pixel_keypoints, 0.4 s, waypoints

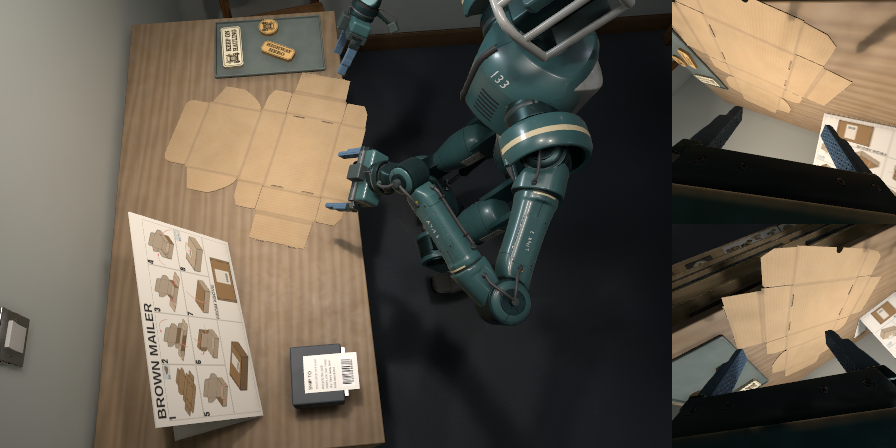R 12 -426 1374, -41 69 59, 7 68 -73, 110. L 5 -97 1184, -66 -2 75, -24 96 -18, 110. Base. Camera 2083, 0 -41 -91

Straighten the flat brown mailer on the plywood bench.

R524189500 L548438515522491534518407519 B500500500
